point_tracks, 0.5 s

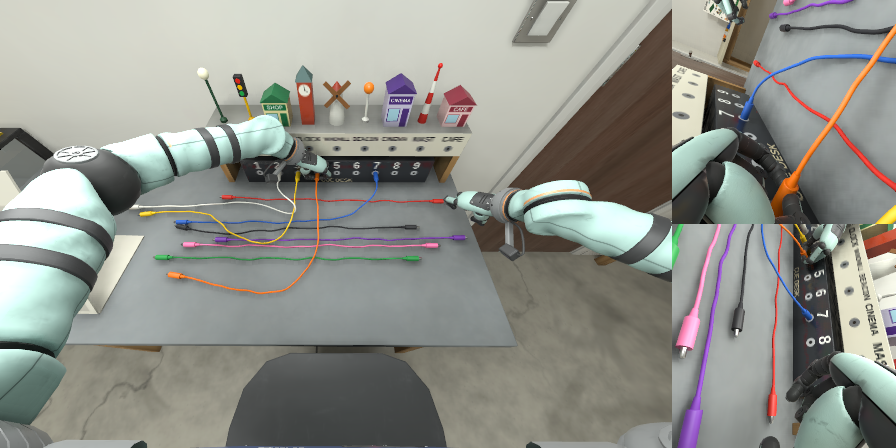R 305 -25 539, 29 24 93, -73 -57 37, 23, tips 14 15 90, 14 64 91, 5 37 62. L -52 -134 653, 0 25 97, -100 -1 0, 2, tips 16 -28 89, 16 -47 91, 6 -38 52. Base. Head 0 46. Camera 501, 0 -55 -83
0: (476.8, 194.5, 0.428)
1: (470.3, 217.5, 0.531)
2: (453.5, 207.6, 0.547)
3: (0.014, 0.015, 0.090)
4: (0.014, 0.064, 0.091)
5: (0.005, 0.037, 0.062)
10: (313.0, 154.8, 0.537)
11: (313.3, 177.2, 0.653)
12: (320.7, 177.2, 0.653)
13: (0.016, -0.028, 0.089)
14: (0.016, -0.047, 0.091)
15: (0.006, -0.038, 0.052)
base: (0.000, 0.000, 0.000)
head: (0.003, 0.798)

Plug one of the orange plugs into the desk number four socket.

0: (444.6, 190.8, 0.440)
1: (448.6, 219.9, 0.534)
2: (435.9, 207.1, 0.555)
3: (0.014, 0.014, 0.091)
4: (0.013, 0.064, 0.091)
5: (0.005, 0.036, 0.062)
10: (312.1, 154.5, 0.533)
11: (311.8, 177.0, 0.649)
12: (320.7, 177.1, 0.649)
13: (0.016, -0.025, 0.089)
14: (0.016, -0.050, 0.091)
15: (0.006, -0.037, 0.053)
head: (0.005, 0.796)
